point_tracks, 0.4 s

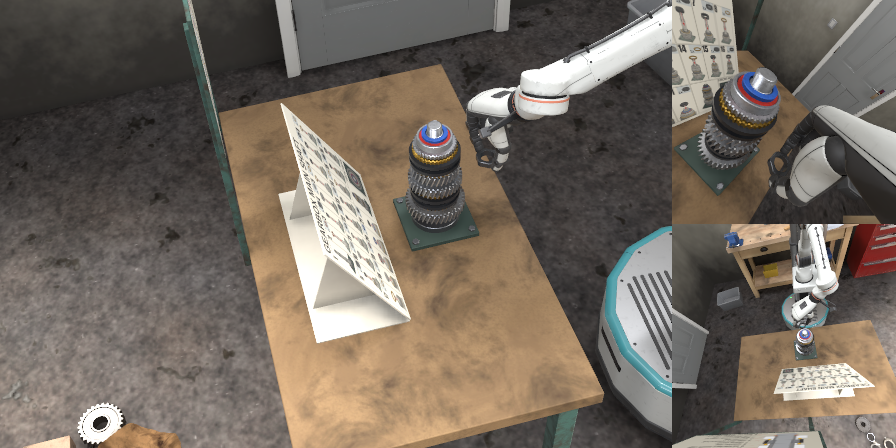R 312 -143 1886, 9 65 75, -45 -65 62, 24, tips 21 35 176, 21 98 178, 9 64 89, -14 60 80, -31 60 72. Camera 1510, -9 -66 -75
0: (488.8, 109.8, 1.795)
1: (492.7, 159.9, 1.872)
2: (480.8, 146.9, 1.899)
3: (0.021, 0.035, 0.176)
4: (0.021, 0.098, 0.178)
5: (0.009, 0.064, 0.089)
6: (-0.014, 0.060, 0.080)
7: (-0.031, 0.060, 0.072)

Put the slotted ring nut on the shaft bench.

0: (488.1, 123.8, 1.824)
1: (489.9, 170.3, 1.905)
2: (482.2, 161.8, 1.923)
3: (0.022, 0.049, 0.173)
4: (0.023, 0.085, 0.175)
6: (-0.015, 0.060, 0.079)
